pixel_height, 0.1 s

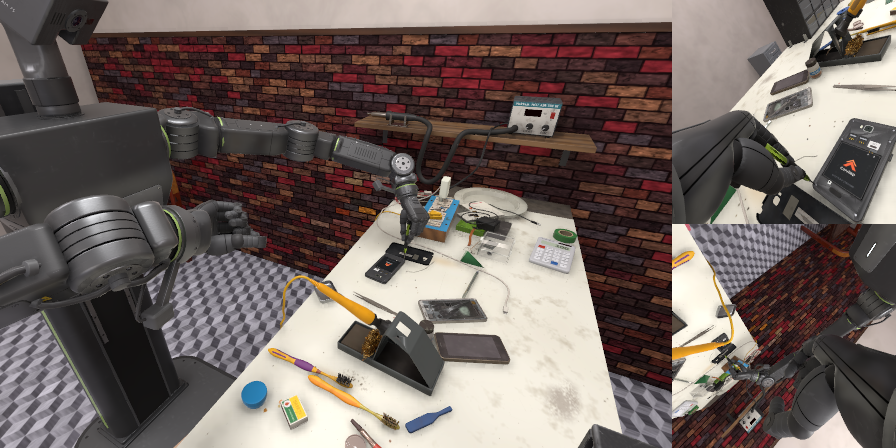R -102 242 405, 88 24 40, -46 29 84, 16, tips 14 20 91, 14 59 92, 5 37 62, -8 34 56, -18 33 50. L 199 480 794, -11 99 -13, -48 6 87, 0, tips 17 -29 104, 14 -45 106, 5 -38 53, -8 -34 48, -17 -32 45. Camera 558, 0 48 88, 100 0 0

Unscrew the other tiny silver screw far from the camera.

R263236317500500500499t500499500i501500500m500499500r500500500l501500500 L406238077500461500500t499480492i504521490r500500500l500499500
